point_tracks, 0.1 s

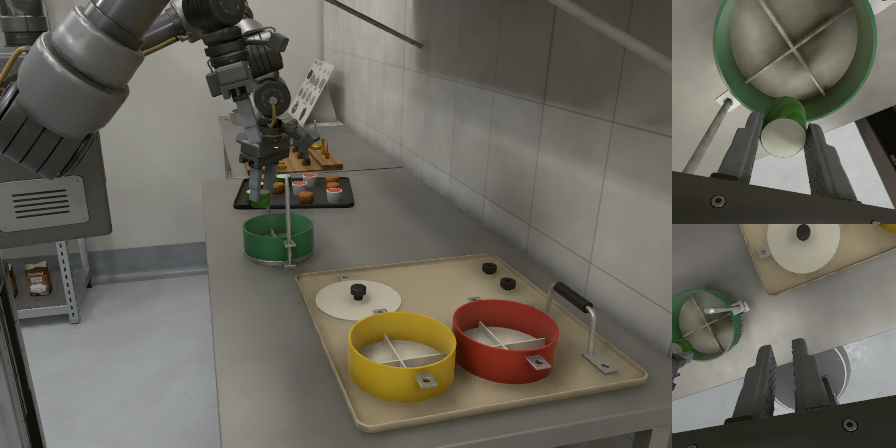R -137 -150 962, 25 90 36, 11 35 -93, 16. L -157 -66 1209, -15 90 42, -50 30 -81, 35. Base. Camera 484, 0 -94 -35
0: (230.4, 61.6, 0.918)
1: (253.0, 131.4, 0.978)
2: (252.5, 135.6, 0.945)
10: (265.8, 136.9, 1.159)
11: (252.3, 195.1, 1.187)
12: (268.2, 188.3, 1.232)
base: (0.000, 0.000, 0.000)

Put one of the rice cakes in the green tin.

0: (230.8, 61.8, 0.918)
1: (253.4, 131.5, 0.979)
2: (253.0, 135.8, 0.945)
10: (267.4, 160.3, 1.175)
11: (254.2, 217.1, 1.203)
12: (269.5, 209.7, 1.248)
base: (0.000, 0.000, -0.001)
